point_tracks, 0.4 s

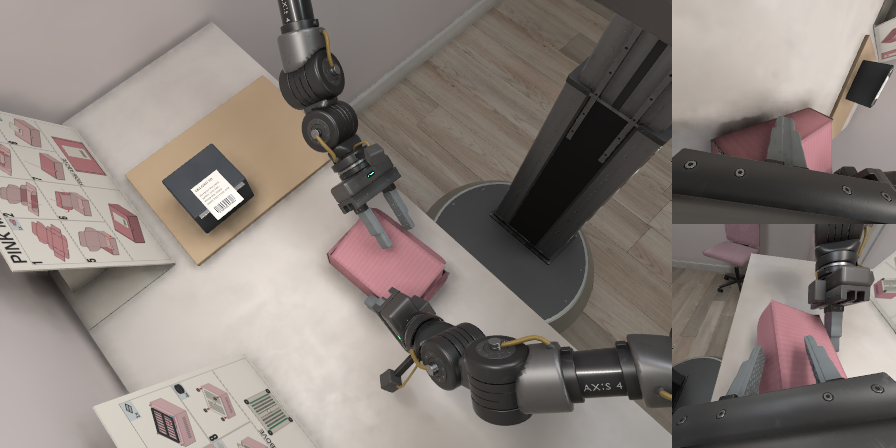R 101 13 826, 53 84 11, -68 51 -53, 51. L 65 137 841, -48 -20 86, -53 -72 -46, 0. Base. Camera 864, -7 -40 -91
0: (357.4, 170.6, 0.813)
1: (407.4, 220.3, 0.845)
2: (381.5, 241.8, 0.808)
10: (415.6, 329.6, 0.738)
11: (369.7, 298.9, 0.836)
12: (375.4, 306.4, 0.845)
base: (0.000, 0.000, 0.000)

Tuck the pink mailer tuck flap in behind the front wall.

0: (355.0, 169.7, 0.802)
1: (403.1, 222.4, 0.831)
2: (380.4, 240.7, 0.798)
10: (415.9, 329.1, 0.738)
11: (370.0, 298.5, 0.837)
12: (375.7, 305.9, 0.846)
